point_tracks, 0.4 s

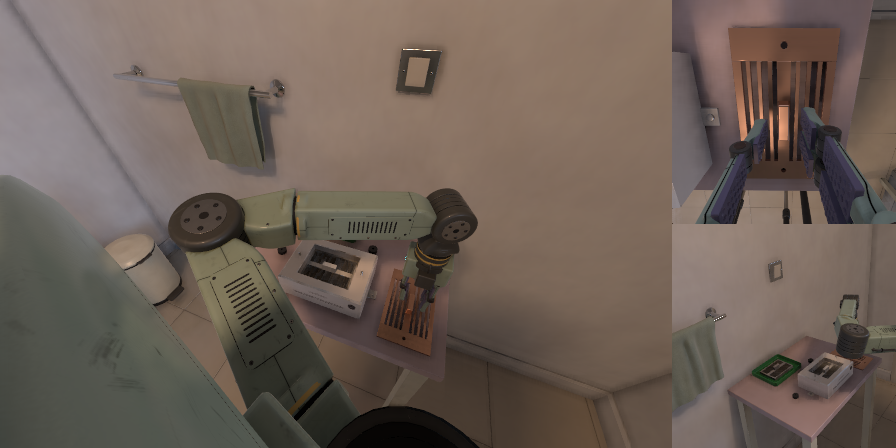R 181 167 561, 0 73 68, 93 25 -26, 34. Base. Camera 555, 0 -73 -68
0: (426.5, 262.9, 0.479)
1: (401.2, 291.2, 0.568)
2: (425.1, 298.9, 0.554)
base: (0.000, 0.000, 0.000)

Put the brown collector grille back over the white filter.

0: (423.5, 270.0, 0.495)
1: (399.4, 296.4, 0.584)
2: (422.6, 304.0, 0.570)
